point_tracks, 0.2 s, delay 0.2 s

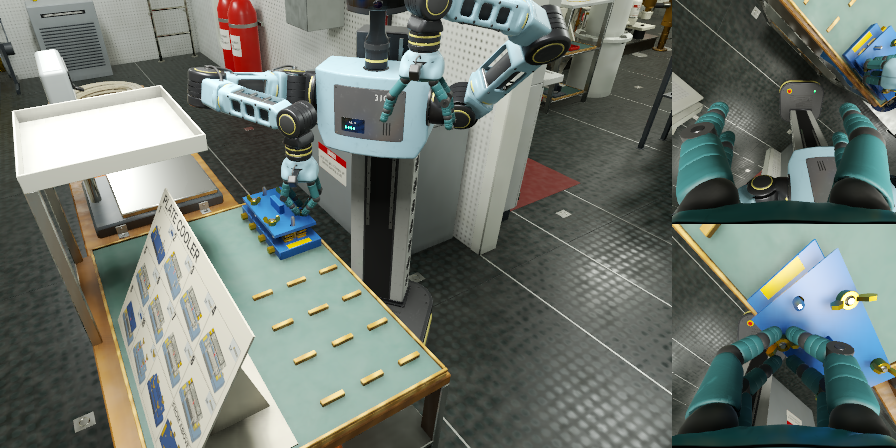R -81 -43 1148, 1 82 57, -99 -6 10, 3, tips 19 -10 131, 19 10 131, -19 10 131, -19 -10 131. L 167 -219 971, 2 82 57, -94 -18 28, 112, tips 19 66 131, 19 -66 131, -19 -66 131, -19 66 131. Base. Camera 710, -2 -83 -56
0: (298.5, 160.5, 1.080)
1: (305.9, 205.5, 1.147)
2: (296.5, 205.0, 1.149)
3: (0.019, -0.010, 0.131)
4: (0.019, 0.010, 0.131)
5: (-0.019, 0.010, 0.131)
6: (-0.019, -0.010, 0.131)
10: (422.1, 55.2, 0.904)
11: (385.5, 111.9, 0.990)
12: (449.6, 119.1, 0.953)
13: (0.019, 0.066, 0.131)
14: (0.019, -0.066, 0.131)
15: (-0.019, -0.066, 0.131)
16: (-0.019, 0.066, 0.131)
base: (0.000, 0.000, 0.000)

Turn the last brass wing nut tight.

0: (298.7, 160.7, 1.081)
1: (303.3, 207.9, 1.139)
2: (299.7, 203.3, 1.157)
4: (0.019, 0.010, 0.130)
10: (422.1, 55.1, 0.904)
11: (385.5, 111.8, 0.990)
12: (449.5, 119.1, 0.953)
